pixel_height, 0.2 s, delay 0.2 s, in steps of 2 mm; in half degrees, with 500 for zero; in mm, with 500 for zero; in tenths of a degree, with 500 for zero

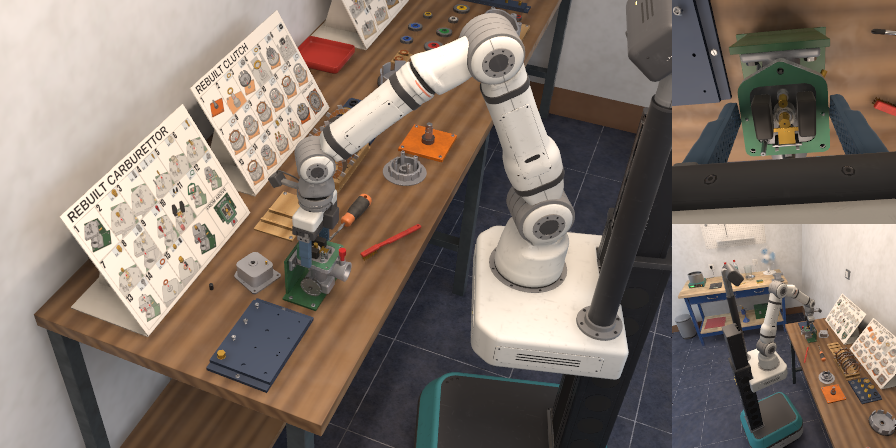R -38 1145 1240, -1 100 1, 41 -1 91, 76. Base. Camera 2119, 0 66 75, 100 0 0

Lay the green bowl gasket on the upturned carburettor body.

R314247487500500500508 B500500500
